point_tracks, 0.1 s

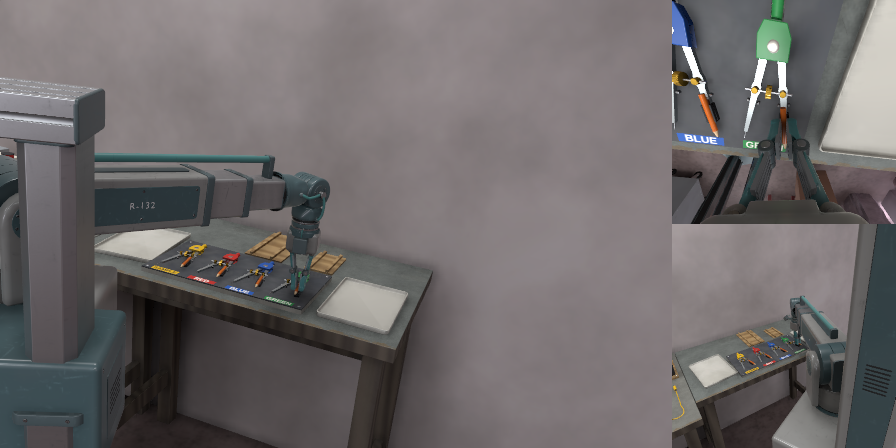R -88 139 1353, -13 94 31, 98 16 -9, 5. Base. Camera 607, 13 -94 -31
0: (303.3, 234.5, 1.316)
1: (292.3, 281.4, 1.354)
2: (302.9, 283.3, 1.352)
base: (0.000, 0.000, 0.000)

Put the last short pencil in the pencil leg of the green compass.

0: (303.4, 235.4, 1.317)
1: (292.8, 282.5, 1.355)
2: (302.2, 284.2, 1.353)
